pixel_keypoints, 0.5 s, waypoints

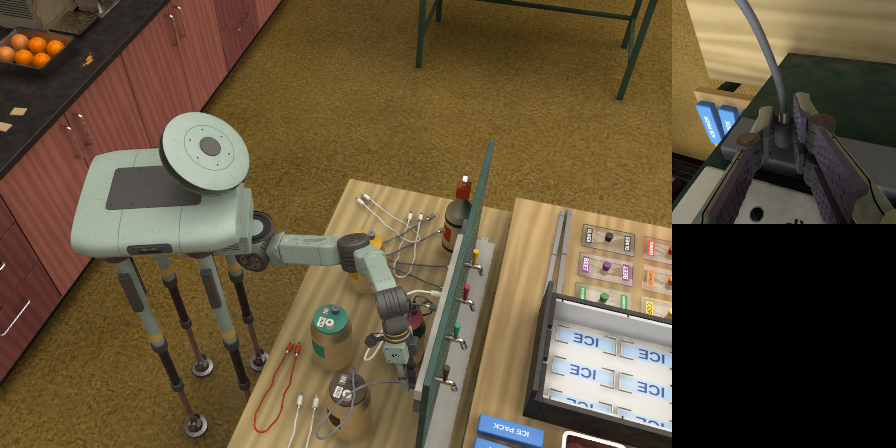R 177 395 1651, 20 86 47, 31 -51 80, 16. Base. Camera 1822, -4 -67 -75

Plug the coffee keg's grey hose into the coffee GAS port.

R562677501566744496571721505
